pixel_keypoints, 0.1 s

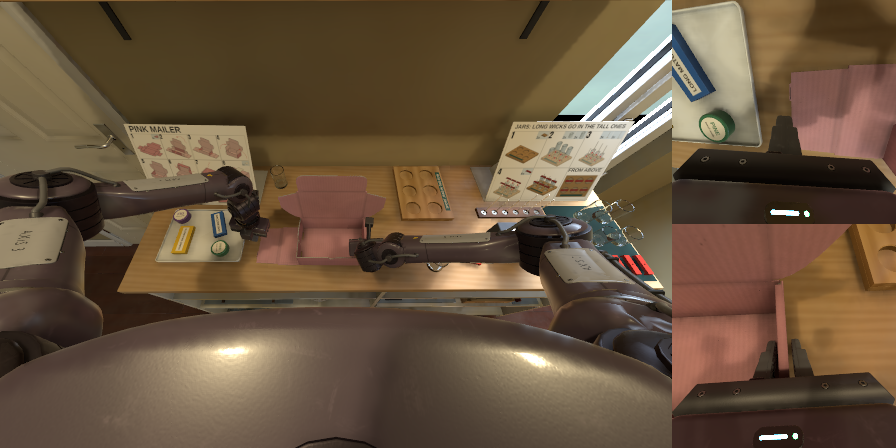R 104 61 809, 7 -13 99, 100 -4 -7, 20. L -287 48 790, -17 48 86, 98 20 8, 0. Base. Head 0 60. Camera 763, 0 -50 -87

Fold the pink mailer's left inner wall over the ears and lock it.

R529538515521525512532524512 L412496517419521514414520513 B500500500 E501500
